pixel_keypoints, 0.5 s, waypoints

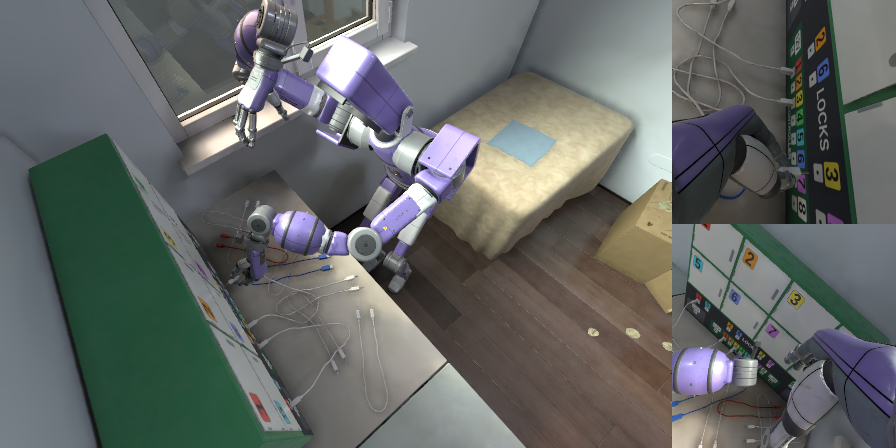R -165 -230 779, 7 54 84, -66 66 -36, 96, tips 15 -12 123, 21 106 124, 4 106 125, -13 107 122. L -306 166 977, -80 44 40, -55 -82 -19, 0, tips 14 -38 124, 16 -58 125, 6 -45 63, -10 -42 56. Base. Camera 1006, -7 -54 -84

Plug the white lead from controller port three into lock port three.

R417291500 L426557497395576497400583498t505468484i507532483m500500500r500500500 B500500500
